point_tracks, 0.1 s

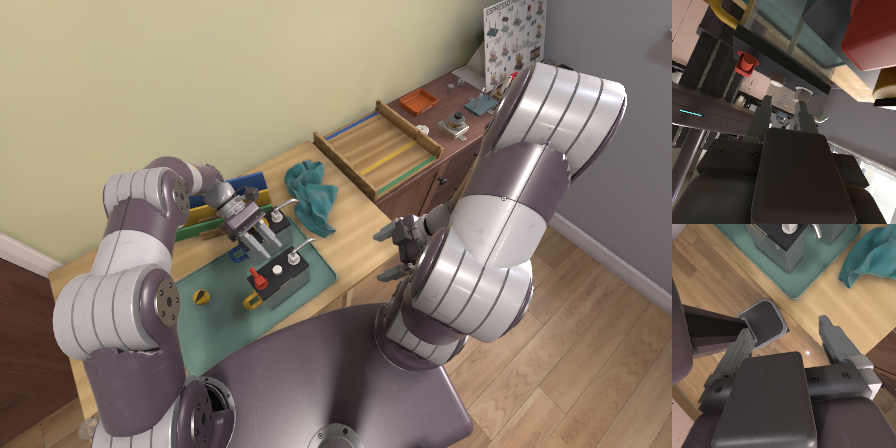R 109 76 686, -57 44 69, -1 -85 53, 94. L -166 65 737, 62 75 23, 48 -60 64, 35. Base. Camera 1754, 0 -53 -85
0: (421.0, 234.5, 0.603)
1: (383.8, 278.7, 0.656)
2: (379.0, 234.5, 0.716)
10: (235.6, 212.8, 0.709)
11: (275.7, 241.8, 0.754)
12: (262.1, 256.0, 0.719)
base: (0.000, 0.000, 0.000)

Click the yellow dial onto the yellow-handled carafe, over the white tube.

0: (421.0, 234.4, 0.603)
1: (383.8, 278.6, 0.656)
2: (379.0, 234.4, 0.716)
10: (227.2, 216.8, 0.696)
11: (268.9, 244.4, 0.747)
12: (257.4, 258.8, 0.707)
